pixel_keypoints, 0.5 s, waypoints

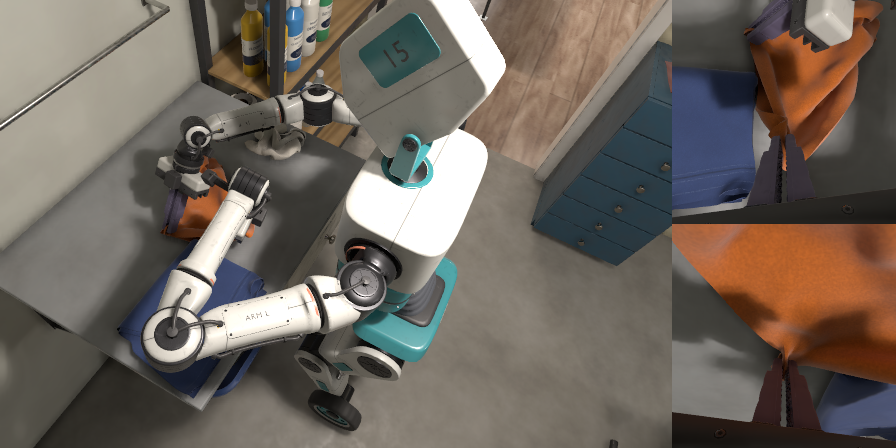R -419 6 1148, -37 83 40, 83 50 -26, 6. L -227 17 1074, -26 34 91, 33 -85 41, 6. Base. Camera 1201, 12 -54 -83

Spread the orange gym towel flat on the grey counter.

R348442501332499502341509501 L407482500407500501400519499 B500500500
